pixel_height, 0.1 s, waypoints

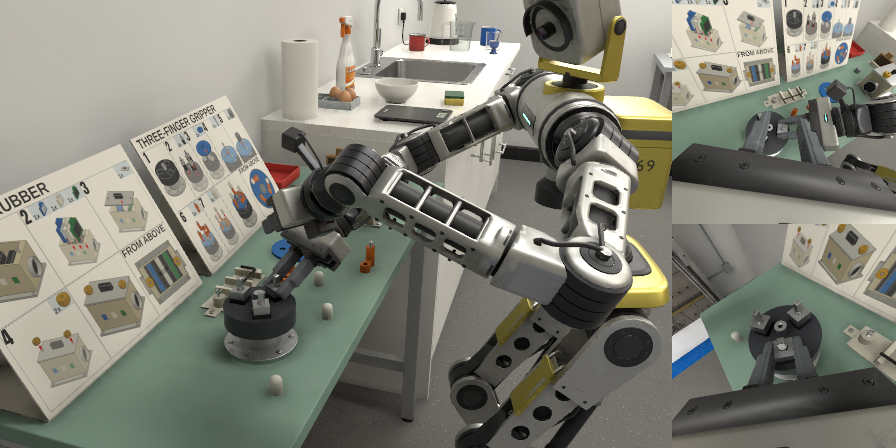R -89 510 937, -61 58 -54, -65 1 76, 24. L -73 374 884, -48 57 67, 81 0 58, 37. Base. Camera 603, 0 39 92, 100 -1 0

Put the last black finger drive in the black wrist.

R277286091500500501476 L282221229500502500500 B501500500
